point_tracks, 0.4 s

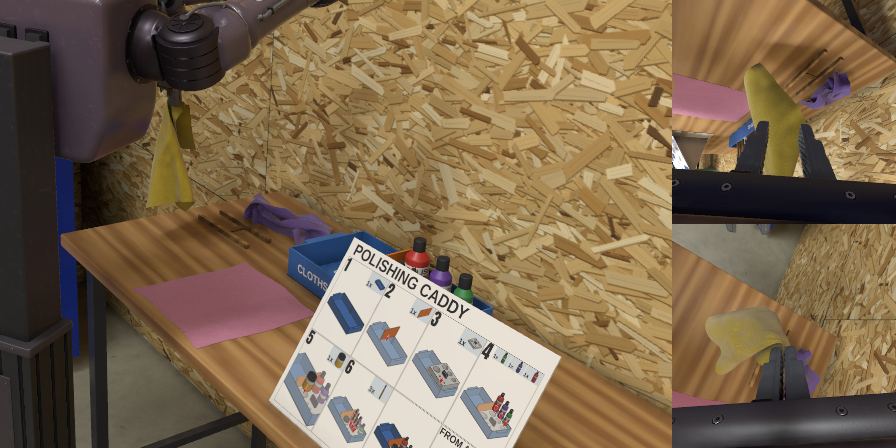R -337 -262 1870, -10 56 82, 35 -75 56, 2. L -488 -230 1953, 63 76 17, 37 -48 79, 29. Base. Camera 846, 8 -92 -39
0: (171.4, 56.8, 1.772)
1: (171.7, 101.5, 1.864)
2: (176.5, 94.3, 1.876)
10: (74.9, 74.6, 1.932)
11: (118.3, 113.6, 1.972)
12: (105.4, 122.4, 1.933)
base: (0.000, 0.000, 0.000)

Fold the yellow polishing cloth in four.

0: (157.6, 67.0, 1.790)
1: (158.9, 110.3, 1.883)
2: (163.2, 103.9, 1.894)
10: (71.2, 78.1, 1.935)
11: (112.3, 119.2, 1.979)
12: (98.5, 128.1, 1.937)
base: (0.000, 0.000, -0.001)
